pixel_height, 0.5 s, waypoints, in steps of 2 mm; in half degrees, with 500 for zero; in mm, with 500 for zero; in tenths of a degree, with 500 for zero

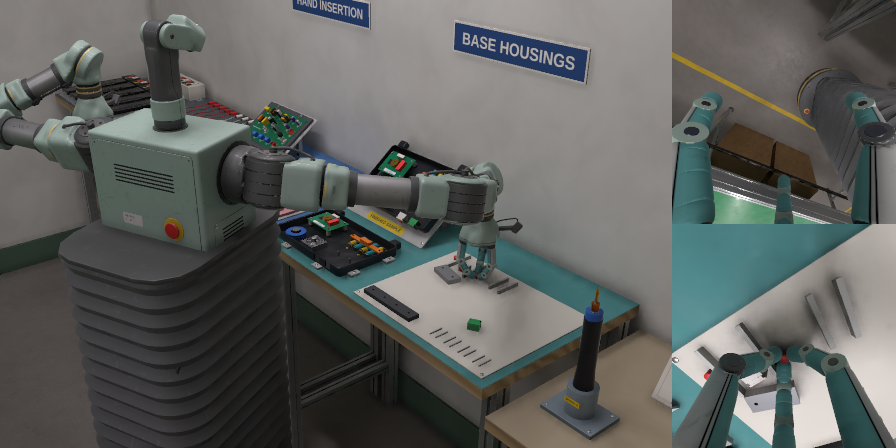R 321 912 1605, 1 100 0, -41 1 -91, 7, tips 0 -11 146, 11 6 146, -10 6 146. L -607 670 1814, 0 100 0, 100 0 9, 142, tips 0 82 147, 71 -41 147, -71 -41 147. Base. Camera 1711, -1 44 90, 100 2 0

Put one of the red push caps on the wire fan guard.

R473258417499500500493t500508497i490495495m510494495 L098153520500501499500 B500500499
